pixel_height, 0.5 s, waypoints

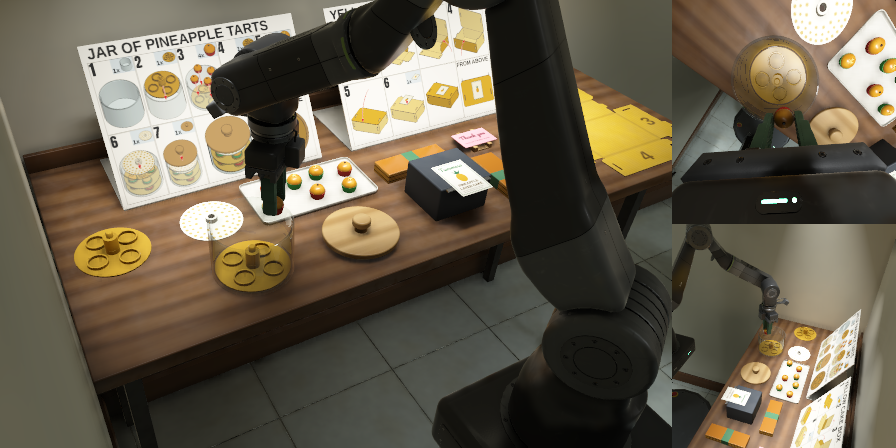R -72 593 791, 0 100 0, 26 0 97, 29. Base. Camera 739, 3 63 78, 100 -4 0

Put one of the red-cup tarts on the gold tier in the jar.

R272210134500501500499 B500500500
